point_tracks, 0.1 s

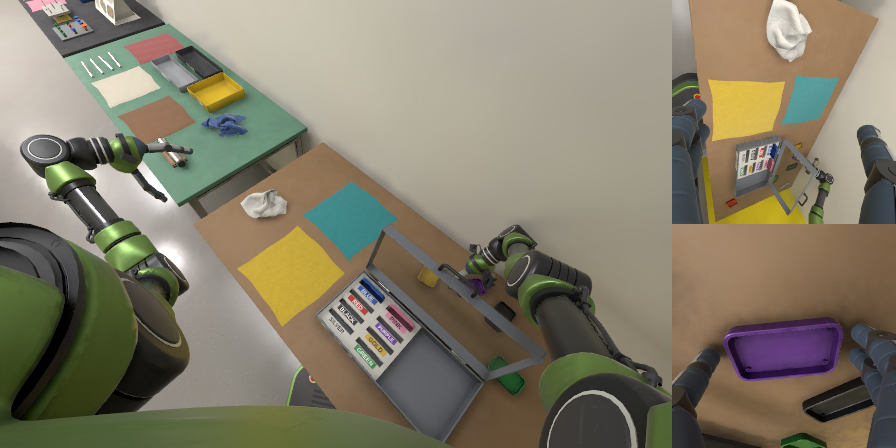R 476 214 971, 5 71 70, 100 -8 2, 115, tips 0 -67 146, 12 65 147, -12 66 147. L -448 -139 754, 50 26 82, 53 -85 -5, 126, tips 0 75 145, 12 -74 147, -12 -74 147. Base. Camera 1796, 0 -53 -85
0: (480.2, 262.7, 0.886)
1: (450.3, 284.8, 0.970)
2: (487.9, 281.5, 0.972)
3: (0.000, -0.067, 0.146)
4: (0.012, 0.065, 0.147)
5: (-0.012, 0.066, 0.147)
10: (123.0, 152.0, 0.656)
11: (185.9, 149.9, 0.750)
12: (159.5, 195.2, 0.758)
13: (0.000, 0.075, 0.145)
14: (0.012, -0.074, 0.147)
15: (-0.012, -0.074, 0.147)
base: (0.000, 0.000, 0.000)

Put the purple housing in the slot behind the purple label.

0: (480.2, 262.7, 0.887)
1: (452.4, 284.6, 0.970)
2: (485.8, 281.7, 0.972)
3: (0.000, -0.057, 0.146)
4: (0.012, 0.056, 0.147)
5: (-0.012, 0.057, 0.147)
10: (123.0, 151.9, 0.656)
11: (185.9, 149.8, 0.751)
12: (159.5, 195.2, 0.758)
